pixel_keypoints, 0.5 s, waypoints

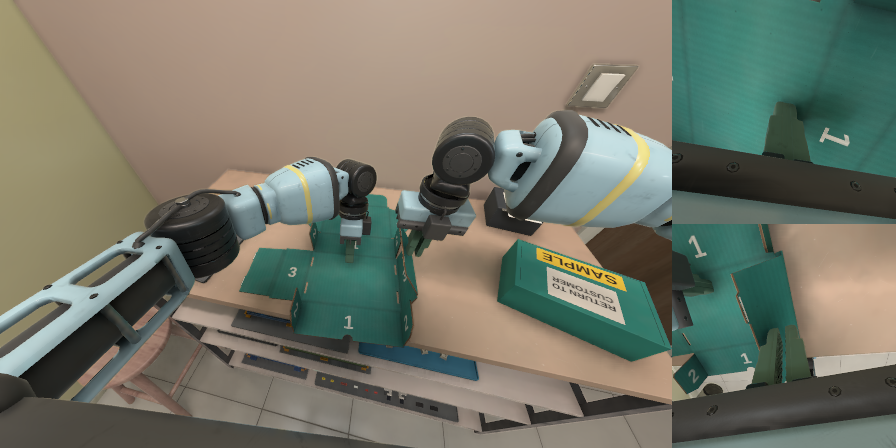R 156 49 445, -6 70 71, 99 12 -4, 6. L 35 86 576, -3 89 46, 11 -45 88, 0. Base. Head 6 44. Camera 480, 0 -72 -70

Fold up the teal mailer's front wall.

R602463367568543389592535412 L515487505513546509512555498 B500500500 E500499
